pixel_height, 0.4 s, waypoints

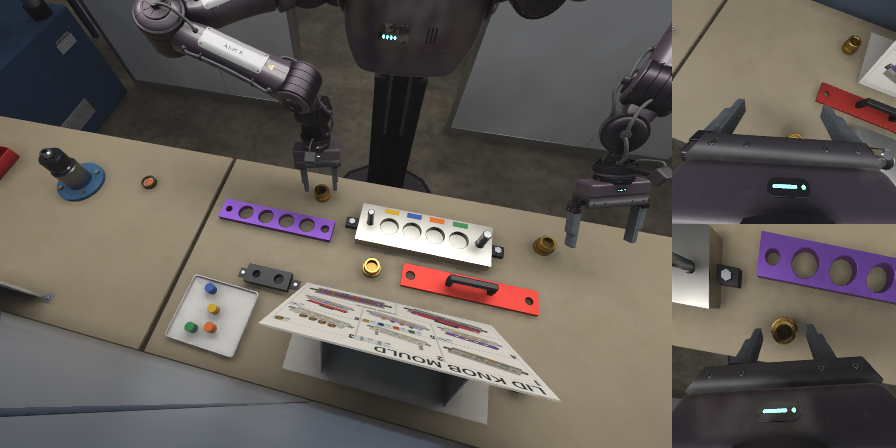R -70 717 494, 1 96 -28, -100 1 -2, 62. L 508 631 289, 5 74 -67, -100 0 -7, 110. Base. Camera 767, -4 88 47, 100 4 0

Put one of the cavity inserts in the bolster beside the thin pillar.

R321188033499500500468 L600237136 B500500500
